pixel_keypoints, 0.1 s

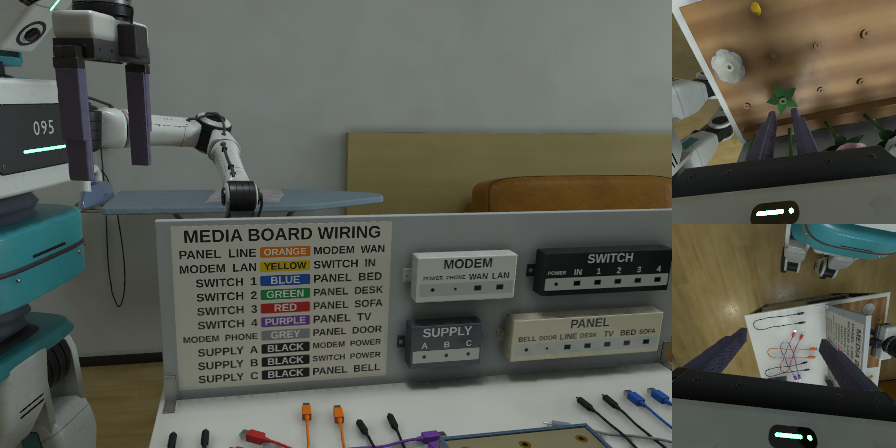R -270 -75 667, -2 97 23, 13 -23 97, 128. L -189 203 1095, -1 100 8, 99 0 11, 26. Base. Camera 538, 2 -97 -23

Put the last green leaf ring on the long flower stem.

R271254500 L405575503417663503393664503 B500500500
